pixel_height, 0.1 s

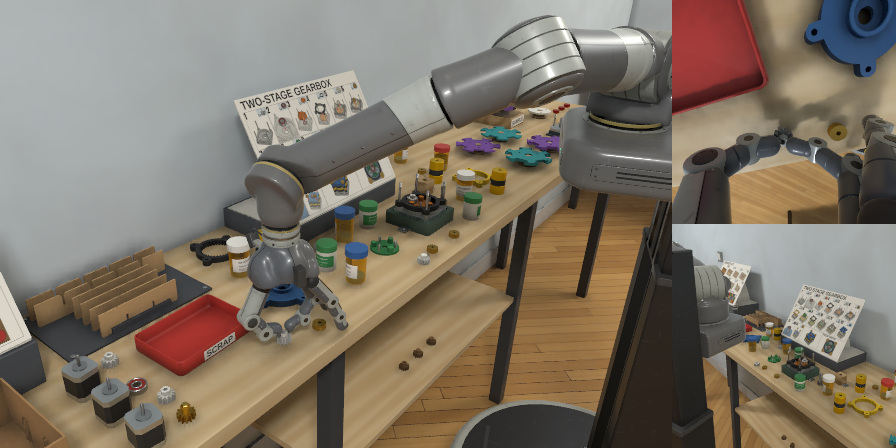R -80 617 849, 0 100 0, 83 0 56, 6, tips 0 -17 158, 30 107 171, 0 13 160, -30 99 175. Base. Camera 647, 1 44 90, 100 -1 0

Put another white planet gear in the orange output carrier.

R283318055500500500494t500504498i500495503m500495497r500497501
